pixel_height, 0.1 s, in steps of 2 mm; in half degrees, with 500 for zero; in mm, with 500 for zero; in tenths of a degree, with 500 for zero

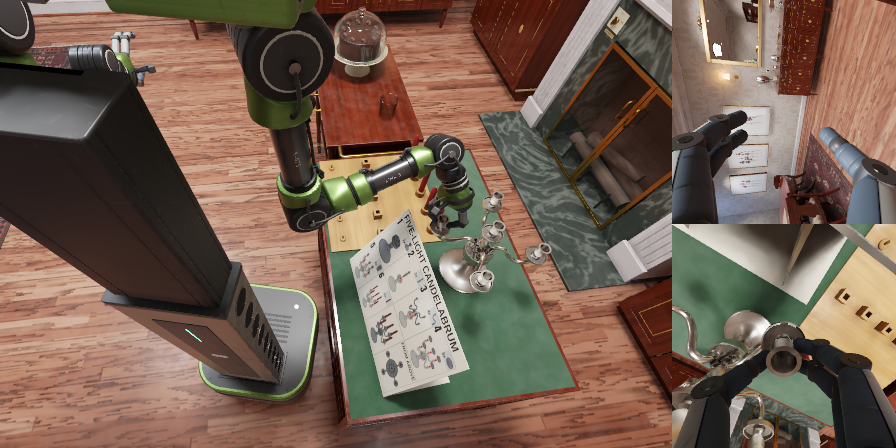R 320 801 518, 3 100 0, -71 2 70, 19, tips 0 -20 144, 12 18 146, -12 13 145. L -559 585 926, -12 18 98, 2 98 -18, 80, tips 0 49 146, 12 -48 147, -12 -48 147. Base. Camera 1817, 2 85 53, 100 -2 0

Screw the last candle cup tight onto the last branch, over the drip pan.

R443219509502568499485t500514495i500487496m500489496 L134054616500500500501t500500500i500500500m500500500 B500500500
